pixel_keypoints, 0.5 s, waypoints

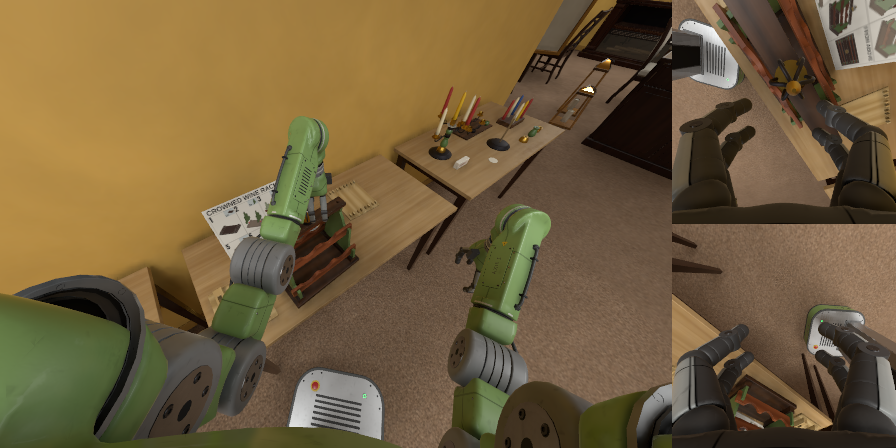R 409 156 693, 0 62 79, -7 78 -62, 77, tips 19 -46 146, 18 47 147, -18 46 147, -18 -46 146. L -57 -50 721, 3 62 79, -10 -78 62, 71, tips 19 44 147, 18 -44 146, -18 -43 147, -18 44 146. Base. Camera 919, 0 -62 -79

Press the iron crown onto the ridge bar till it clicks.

R651544499626551504636599495t500499500i500500500m500500500r500500500 L535479399528497421534540406t500500499i500500500m500500500r500500500 B500500500
